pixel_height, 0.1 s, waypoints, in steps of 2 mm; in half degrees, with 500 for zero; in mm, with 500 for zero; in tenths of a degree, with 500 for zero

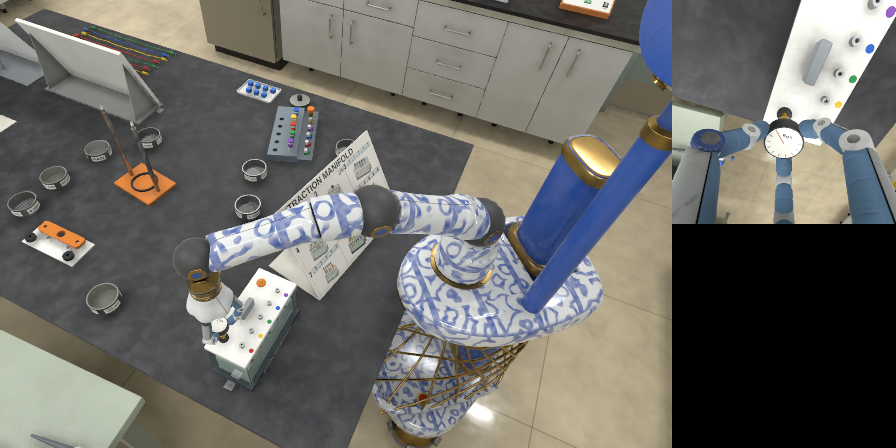R -223 904 441, -1 100 0, 81 1 -58, 35, tips 0 -25 146, 22 13 146, -23 13 146. Base. Camera 1924, 3 78 63, 100 -4 0

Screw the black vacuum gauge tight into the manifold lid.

R218324508500501500486t500516493i482487491m519489490 B500500500
